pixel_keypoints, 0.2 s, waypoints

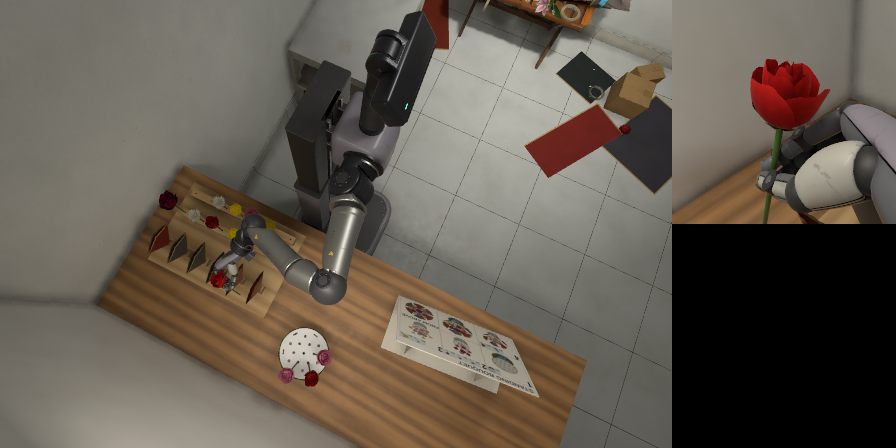R -312 183 1139, 8 93 35, -100 8 2, 0, tips 13 34 104, 17 44 105, 3 44 105, -11 39 102. Base. Camera 1427, 1 -23 -97

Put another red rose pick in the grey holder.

R393572500411622501405625500t499504499i500497499m500498499r500500500
